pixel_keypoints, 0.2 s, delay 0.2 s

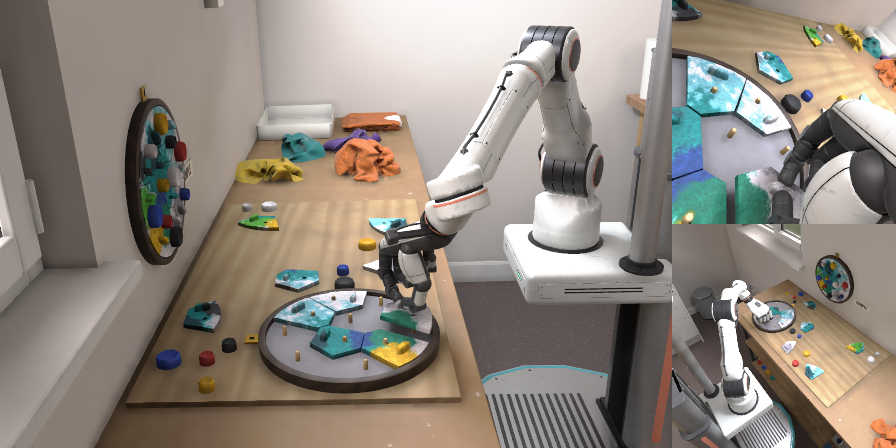R 126 151 1273, 4 93 37, -43 -32 84, 0, tips 25 52 154, 27 79 157, 9 61 97, -14 58 86, -29 54 77. Base. Camera 679, -4 -93 -37

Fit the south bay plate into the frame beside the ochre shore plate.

R566534501569627499563618502t502512494i502488493m500500501r499500501l501500500 B500500500
